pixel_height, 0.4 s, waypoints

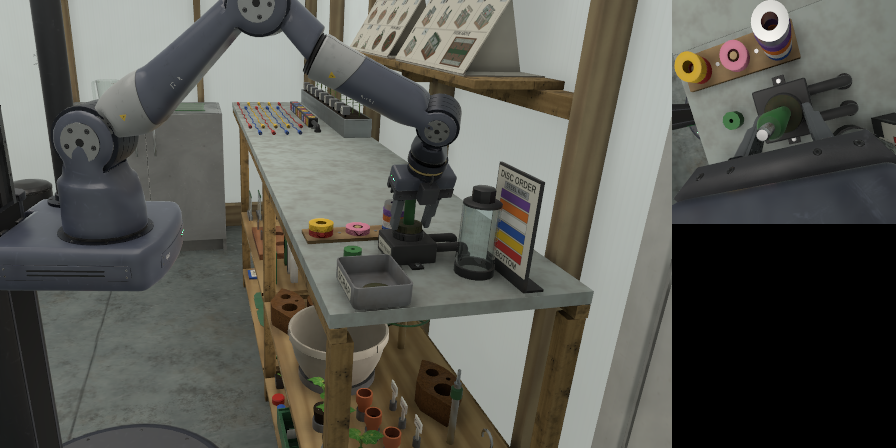R 156 359 1002, -9 93 36, 97 0 25, 53. Base. Camera 434, 1 35 94, 100 -4 0

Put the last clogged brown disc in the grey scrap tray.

R409221074499501500493 B500500500
